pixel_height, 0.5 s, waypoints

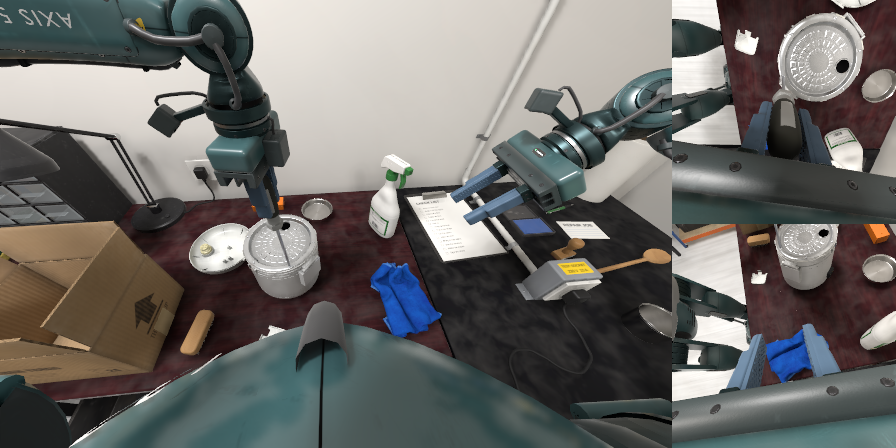R 212 248 269, -71 71 -4, -5 0 100, 42. L -107 238 265, 1 100 0, 12 0 99, 28. Base. Head -2 47. Camera 576, 0 74 68, 100 0 0

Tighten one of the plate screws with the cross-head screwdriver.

L269204331500557501473 B500500500
